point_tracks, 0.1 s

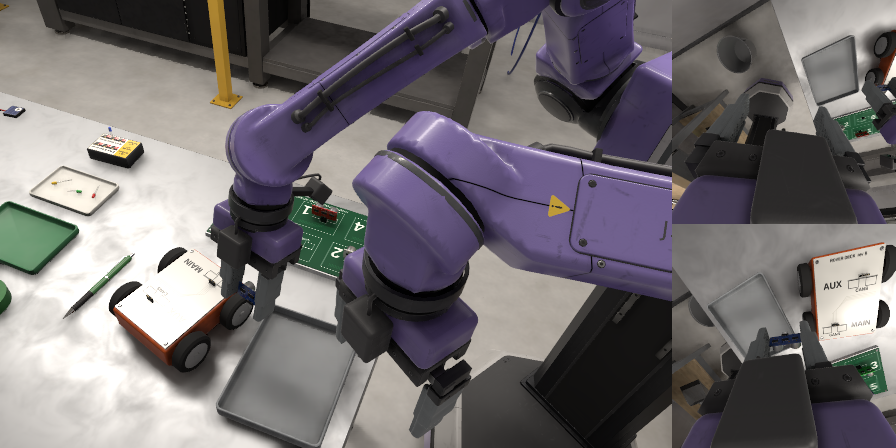R -109 90 630, -20 81 56, -80 -46 39, 44. L 44 127 443, -6 69 72, -57 -61 55, 94. Camera 639, 6 -70 -72
0: (257.9, 216.5, 0.563)
1: (266.2, 309.1, 0.618)
2: (228.3, 282.4, 0.642)
10: (408.1, 285.4, 0.357)
11: (347.5, 322.2, 0.474)
12: (430.2, 423.1, 0.412)

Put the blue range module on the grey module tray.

0: (306.4, 258.3, 0.584)
1: (297.9, 352.3, 0.621)
2: (261.6, 326.0, 0.644)
10: (407.4, 284.8, 0.358)
11: (346.9, 321.7, 0.475)
12: (429.5, 422.5, 0.413)
